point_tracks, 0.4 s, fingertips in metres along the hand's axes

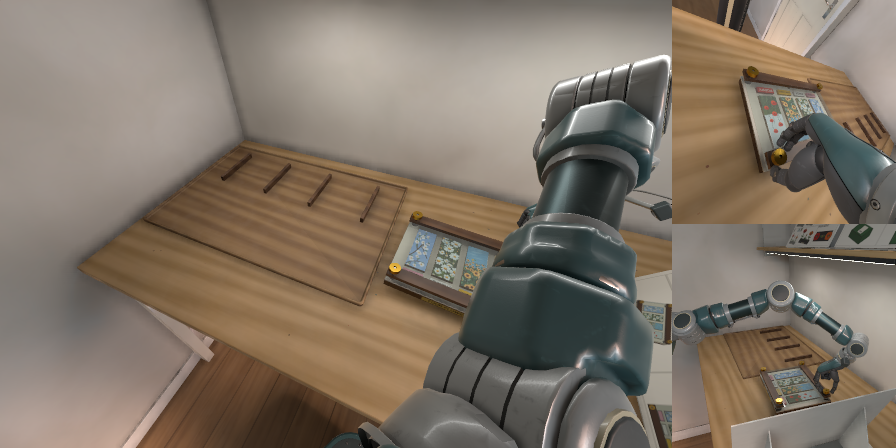R 459 57 618, 1 69 72, -94 24 -23, 30, tips 15 24 124, 23 70 126, 7 70 125, -10 40 66, -21 39 60. Base. Head -38 46. Camera 557, 0 -69 -72
0: (563.9, 210.0, 0.532)
1: (540.5, 244.8, 0.624)
2: (523.7, 250.5, 0.613)
3 thumb: (0.015, 0.024, 0.124)
4 index: (0.023, 0.070, 0.126)
5 middle: (0.007, 0.070, 0.125)
6 ring: (-0.010, 0.040, 0.066)
7 little: (-0.021, 0.039, 0.060)
base: (0.000, 0.000, 0.000)
head: (-0.662, 0.804)

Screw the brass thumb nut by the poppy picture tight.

0: (563.2, 209.3, 0.533)
1: (532.9, 241.6, 0.631)
2: (531.6, 253.1, 0.607)
3 thumb: (0.015, 0.029, 0.124)
4 index: (0.023, 0.063, 0.126)
5 middle: (0.007, 0.065, 0.125)
7 little: (-0.022, 0.039, 0.060)
